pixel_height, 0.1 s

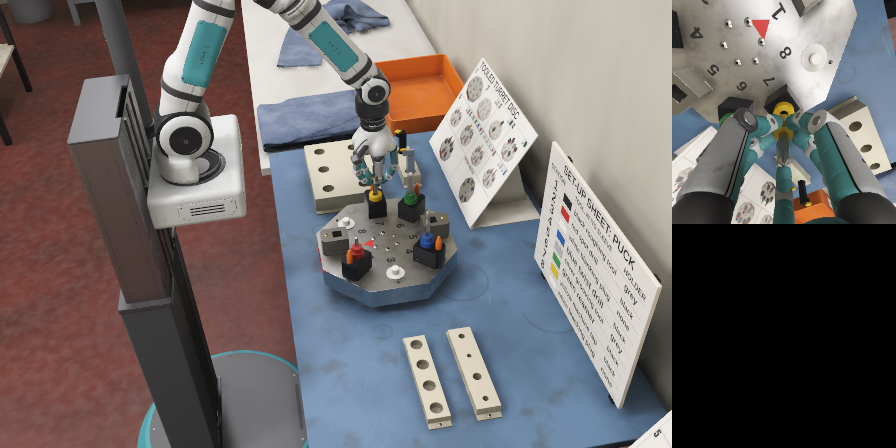R 30 1004 1375, 0 100 0, -18 0 98, 17, tips 0 -17 146, 15 -5 146, 10 13 146, -10 14 146, -16 -5 146. Base. Camera 1192, -4 64 77, 100 6 0

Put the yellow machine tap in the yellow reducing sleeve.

R374177186498500500486t500512494i484505491m490487490r511486490l516506491 B500500500
